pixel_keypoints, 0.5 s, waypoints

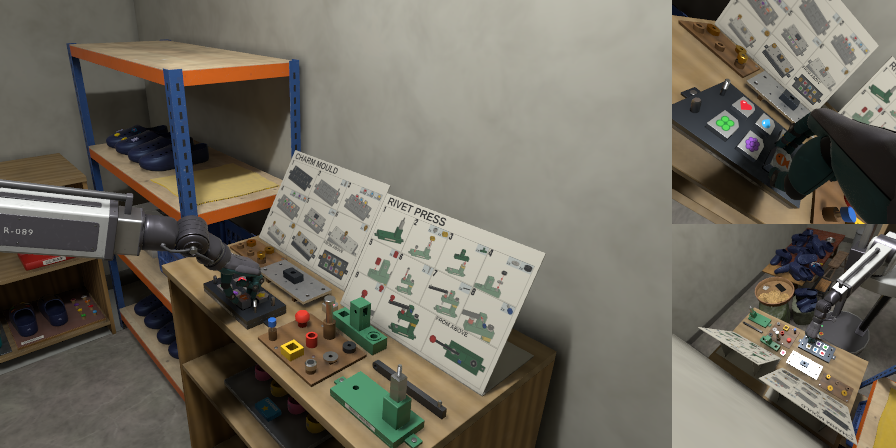R -223 172 1224, 2 91 42, 76 -28 58, 27, tips 15 27 122, 24 69 123, 6 69 123, -8 28 64, -17 31 56. Base. Camera 704, 1 -91 -40

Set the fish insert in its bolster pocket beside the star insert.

R402545504401614508413607500t500510497i500495499m500495498r500500500l500500501 B500500500
